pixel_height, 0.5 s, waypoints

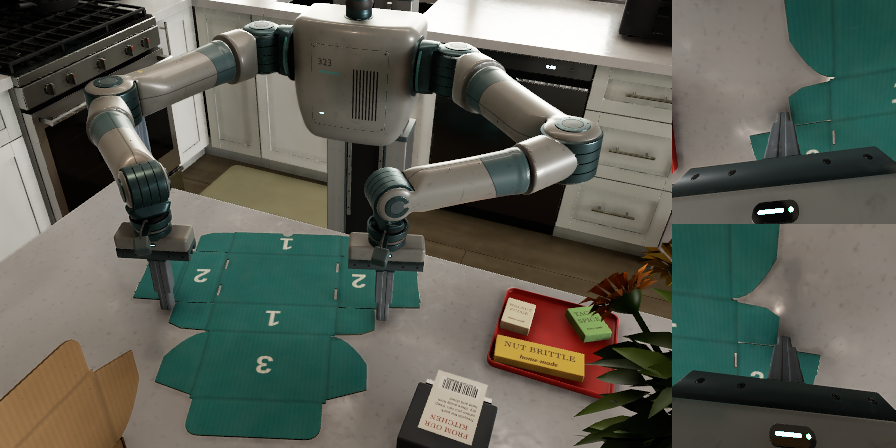R -315 796 864, -1 100 0, -100 -1 7, 0. L 91 796 838, 0 100 0, -100 0 6, 0. Base. Camera 808, 0 58 82, 100 -1 0

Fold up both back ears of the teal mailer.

R176278012501517499500 L376308012500518501501 B500500500
